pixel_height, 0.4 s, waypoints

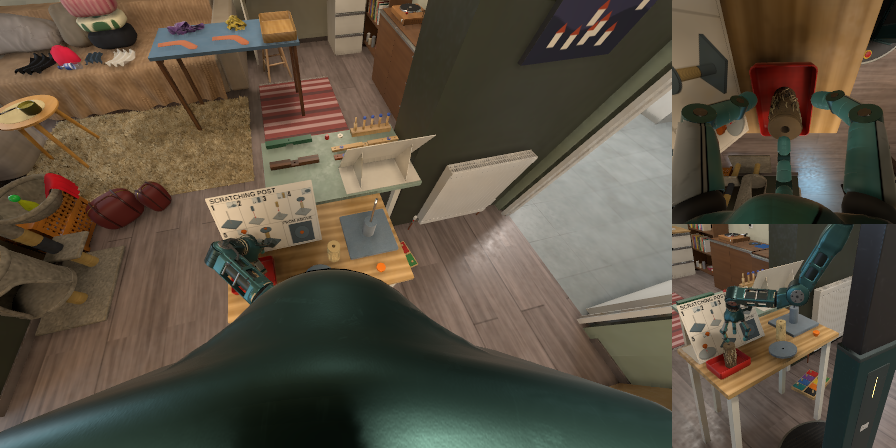R -305 820 303, -1 100 0, -29 -1 -96, 72, tips 0 -44 153, 39 22 153, -38 22 152. Base. Camera 971, 0 87 50, 100 0 0

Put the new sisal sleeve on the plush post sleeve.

R297249164500543499502t500500500i501501500m499500500
